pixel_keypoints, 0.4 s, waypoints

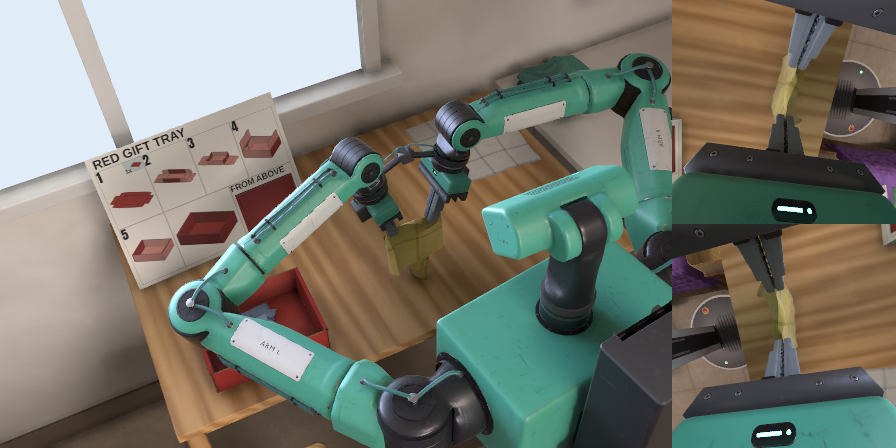R 190 -20 1531, -16 76 63, -39 -64 66, 2. L 107 9 1513, 34 56 76, 42 63 -66, 2. Base. Camera 2040, -9 -68 -72

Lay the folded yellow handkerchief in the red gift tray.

R610409498598489497592476500 L535450498557512497551498500 B500500500
